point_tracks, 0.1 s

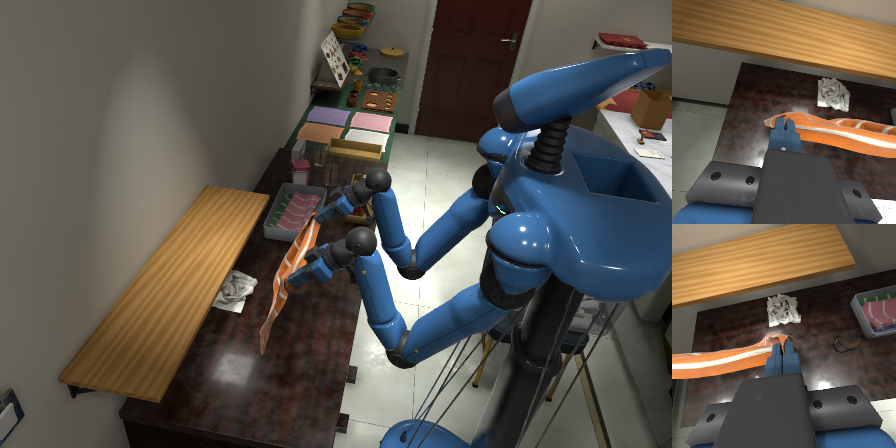R -48 -21 1550, -76 45 47, 19 -55 82, 5. L -107 144 1313, -75 45 49, 20 -55 81, 2. Base. Camera 1247, 7 -82 -57
0: (349.5, 197.5, 1.493)
1: (318.3, 218.5, 1.539)
2: (320.0, 214.1, 1.560)
10: (328.0, 259.4, 1.255)
11: (294.6, 275.8, 1.323)
12: (292.3, 281.3, 1.304)
base: (0.000, 0.000, 0.000)

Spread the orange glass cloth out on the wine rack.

0: (349.1, 197.9, 1.491)
1: (318.0, 218.7, 1.538)
2: (319.6, 214.6, 1.557)
10: (327.4, 260.2, 1.253)
11: (294.0, 276.5, 1.321)
12: (291.7, 282.2, 1.302)
base: (-0.006, -0.021, -0.002)
